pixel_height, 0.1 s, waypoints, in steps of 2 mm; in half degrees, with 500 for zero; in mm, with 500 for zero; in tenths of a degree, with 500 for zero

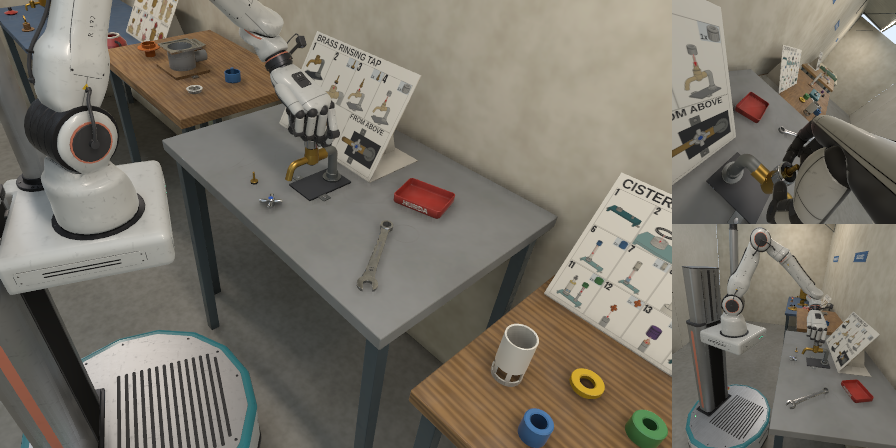R -36 598 1064, 2 100 -2, 76 -3 -65, 17, tips 24 37 155, 25 88 156, 9 63 90, -14 59 81, -31 59 73. Base. Camera 1570, 2 62 78, 100 -4 0

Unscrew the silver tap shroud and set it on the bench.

R312143486500471499485t500509497i501494497m500501500r499501499l501500500 B500500500
